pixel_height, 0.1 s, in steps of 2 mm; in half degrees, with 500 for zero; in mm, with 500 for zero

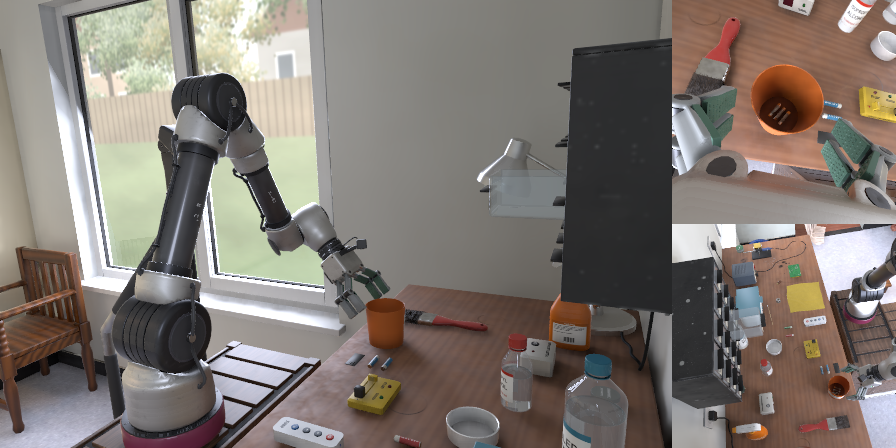R 61 426 1076, 56 76 -34, -53 1 -85, 112. Camera 1395, -1 21 98, 100 5 0

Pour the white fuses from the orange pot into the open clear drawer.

R379312474500499500500
